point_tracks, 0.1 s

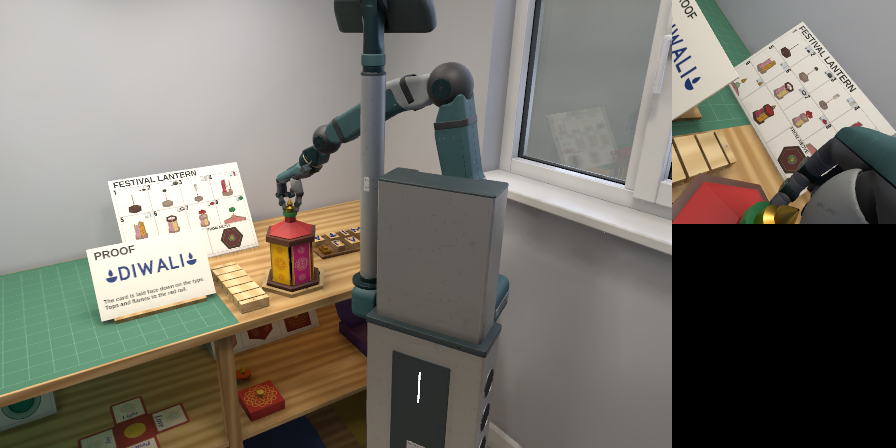R -129 -48 1473, -2 92 39, -83 -23 51, 8, tips 10 30 124, 18 63 125, 7 44 70. Base. Camera 729, -1 -93 -37
0: (288.3, 164.6, 1.426)
1: (292.9, 207.0, 1.466)
2: (285.0, 204.9, 1.480)
3: (0.010, 0.030, 0.124)
4: (0.018, 0.063, 0.125)
5: (0.007, 0.044, 0.070)
base: (0.000, 0.000, 0.000)

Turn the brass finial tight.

0: (288.6, 164.4, 1.427)
1: (292.0, 206.5, 1.468)
2: (286.4, 204.9, 1.478)
3: (0.018, 0.035, 0.123)
4: (0.016, 0.060, 0.124)
